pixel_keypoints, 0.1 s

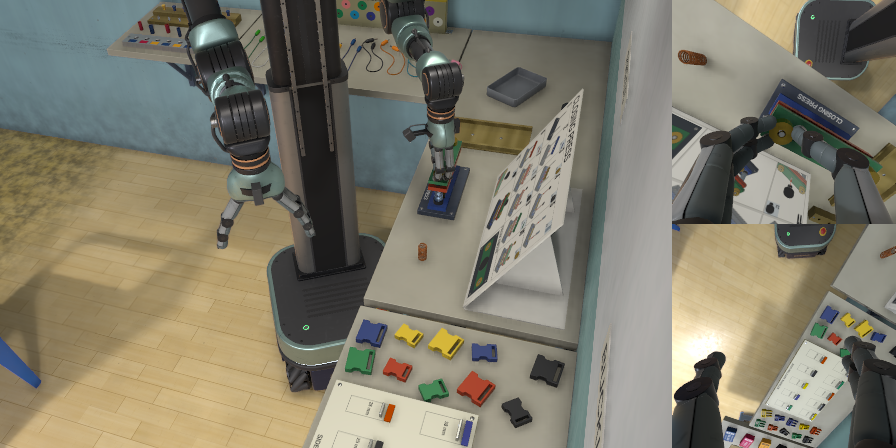R -118 15 1147, 7 73 68, 98 -18 9, 126, tips 0 -75 146, 12 74 147, -12 74 147. L 236 -122 1556, 8 73 68, -16 -66 73, 16, tips 0 16 145, 12 -16 146, -12 -18 146. Base. Camera 1102, -8 -73 -68

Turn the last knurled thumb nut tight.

R418431500387524500472501500i500500500m500500500 L604356499603415495600424503t500480491i500513495m500515494 B500500500
